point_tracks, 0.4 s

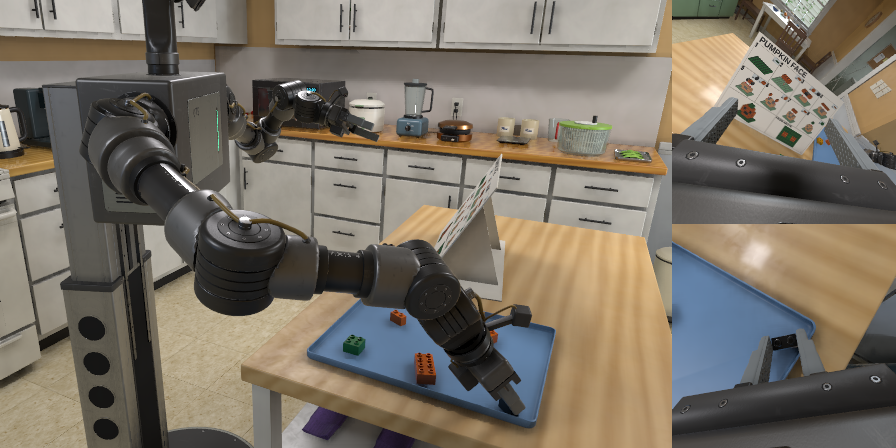R 268 269 803, 56 71 42, 28 31 -91, 31. L 102 -261 1464, 89 39 -22, -20 -10 -97, 110. Camera 537, 2 -95 -32
0: (472.6, 348.6, 0.753)
1: (498.0, 386.1, 0.826)
2: (517.0, 406.4, 0.780)
10: (333.1, 116.2, 1.491)
11: (367.7, 124.3, 1.400)
12: (373.8, 136.8, 1.527)

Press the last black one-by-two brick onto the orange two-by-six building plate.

0: (473.7, 332.3, 0.747)
1: (504.9, 377.3, 0.806)
2: (512.5, 385.0, 0.788)
10: (333.1, 116.3, 1.491)
11: (367.7, 124.3, 1.401)
12: (373.9, 136.9, 1.527)
